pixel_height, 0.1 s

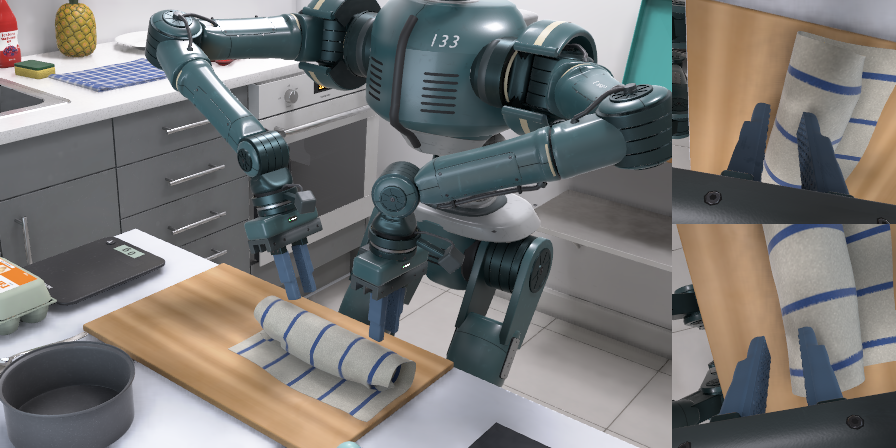R -37 603 1150, 28 93 -25, -66 0 -75, 23. L 84 604 1040, -4 100 3, -66 -1 -75, 23. Base. Camera 692, 1 40 92, 100 -3 0

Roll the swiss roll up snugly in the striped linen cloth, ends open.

R300291082500500500500 L383330081500500500500 B500500500
